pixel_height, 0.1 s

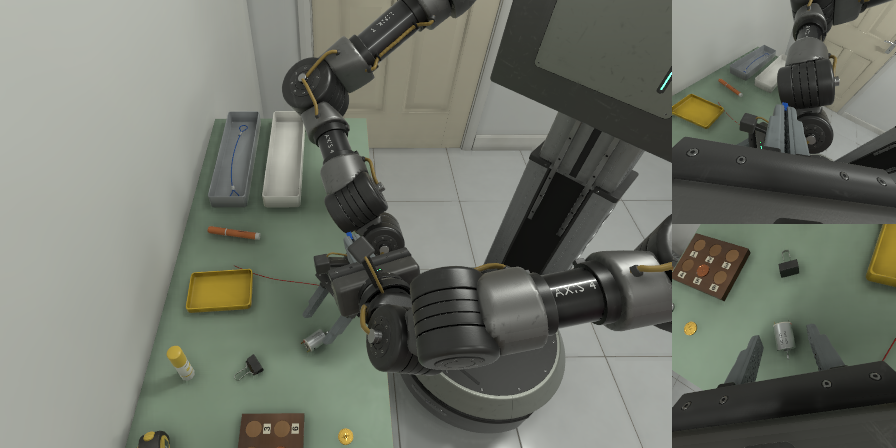R -29 758 396, -52 77 -38, -59 1 81, 56. L 27 532 409, -26 35 90, 95 -8 30, 3. Camera 815, 0 76 65, 100 0 0

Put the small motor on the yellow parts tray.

R319330038501499501500 L353244282500500500497
